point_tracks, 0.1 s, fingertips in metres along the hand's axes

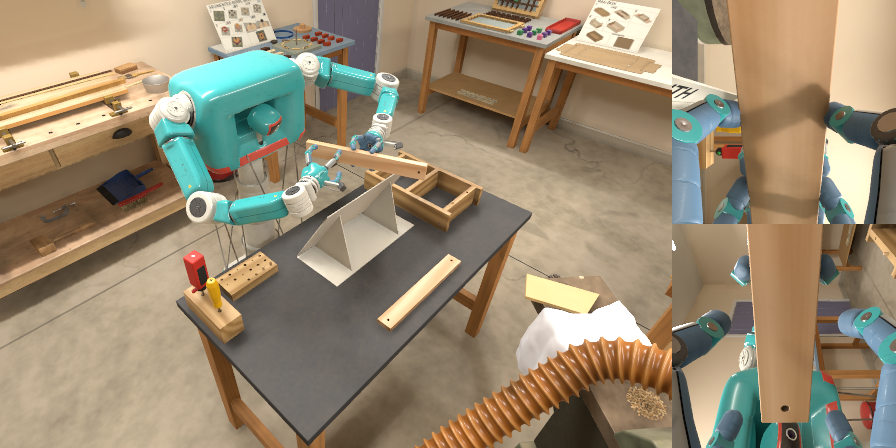R -27 -190 1281, 35 -61 71, -67 36 65, 93, tips 0 -53 123, 54 0 123, 0 54 123, -53 0 123. L 82 -203 1299, -34 62 -71, 66 -37 -65, 65, tips 0 39 122, 40 0 122, 0 -39 122, -40 0 122. Base. Camera 1033, 1 -76 -65
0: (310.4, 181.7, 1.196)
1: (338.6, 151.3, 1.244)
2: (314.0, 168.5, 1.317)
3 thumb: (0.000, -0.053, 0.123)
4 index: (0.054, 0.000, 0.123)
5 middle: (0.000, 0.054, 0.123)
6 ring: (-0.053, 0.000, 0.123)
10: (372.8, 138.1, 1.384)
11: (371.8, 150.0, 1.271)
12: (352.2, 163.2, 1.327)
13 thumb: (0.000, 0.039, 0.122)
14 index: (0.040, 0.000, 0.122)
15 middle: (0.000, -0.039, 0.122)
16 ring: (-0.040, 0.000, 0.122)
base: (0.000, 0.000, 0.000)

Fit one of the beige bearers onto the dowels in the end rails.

0: (310.3, 182.0, 1.195)
1: (338.4, 151.7, 1.244)
2: (314.0, 168.8, 1.316)
4 index: (0.053, 0.000, 0.123)
5 middle: (0.000, 0.053, 0.123)
6 ring: (-0.054, 0.000, 0.123)
10: (383.4, 132.4, 1.381)
11: (380.6, 148.7, 1.280)
12: (365.0, 159.2, 1.330)
13 thumb: (0.000, 0.003, 0.106)
14 index: (-0.010, 0.000, 0.094)
15 middle: (0.000, 0.010, 0.094)
16 ring: (0.009, 0.000, 0.094)
